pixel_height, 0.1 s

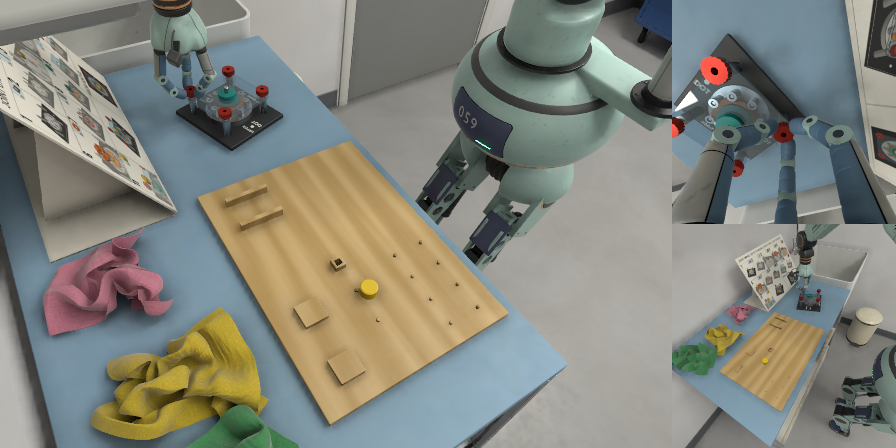R -236 540 755, 0 100 0, -93 0 36, 17, tips 0 -17 146, 15 7 145, -11 12 146. Base. Camera 606, 4 77 64, 100 -6 0

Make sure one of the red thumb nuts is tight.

R189087067500512500485t501518491i477501489m513473485 B500500500
